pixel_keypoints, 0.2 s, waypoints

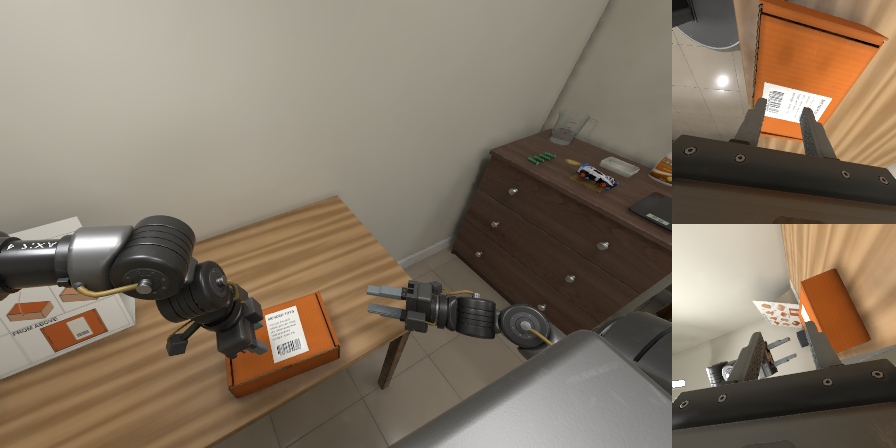R 83 170 624, -95 -9 30, 11 82 57, 50. L -154 225 555, 24 62 75, -36 -66 66, 42. Base. Head -25 44. Camera 692, 0 -72 -69

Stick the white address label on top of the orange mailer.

R592625501 L358637454396646467400696455 B500500500
